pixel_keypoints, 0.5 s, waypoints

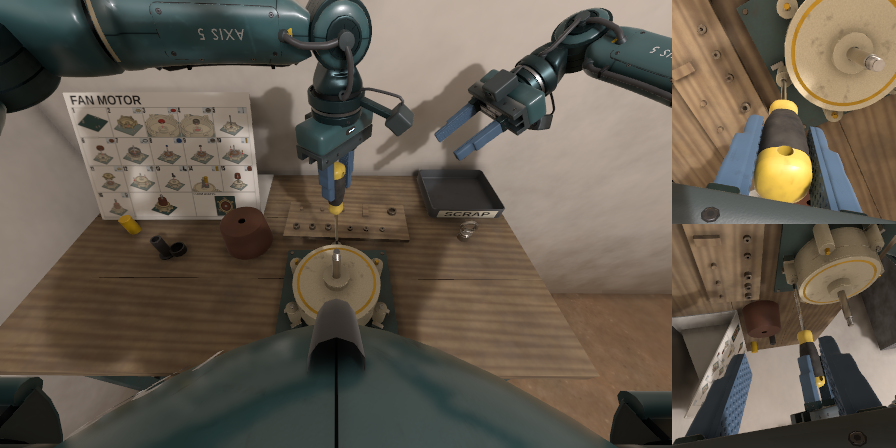R 205 -144 441, -72 59 36, 26 72 -65, 52. L 1 -63 414, 1 66 75, -64 58 -50, 32. Base. Head 0 49. Camera 490, 0 -66 -75

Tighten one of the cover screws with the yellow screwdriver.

R681298498603362500625394501 L498343514491445545503448476 B500500500
